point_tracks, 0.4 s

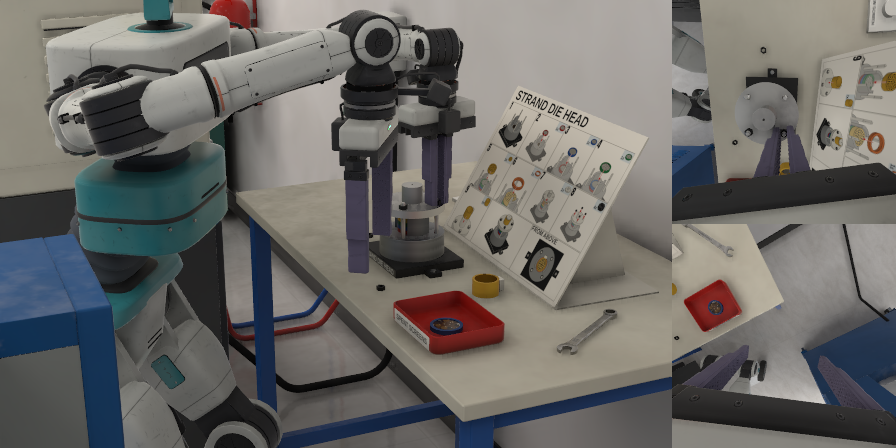R 44 24 1411, 2 95 32, -24 32 -92, 128. L 173 -47 1931, 2 95 33, 85 -19 48, 12. Base. Camera 706, -2 -95 -32
0: (369.0, 150.3, 1.372)
1: (381.6, 223.6, 1.479)
2: (356.9, 263.1, 1.343)
10: (436.2, 128.0, 1.892)
11: (443.1, 194.1, 1.939)
12: (428.0, 197.4, 1.924)
base: (0.000, 0.000, 0.000)

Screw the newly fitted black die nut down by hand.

10: (436.1, 128.0, 1.892)
11: (446.6, 193.3, 1.943)
12: (424.4, 198.1, 1.920)
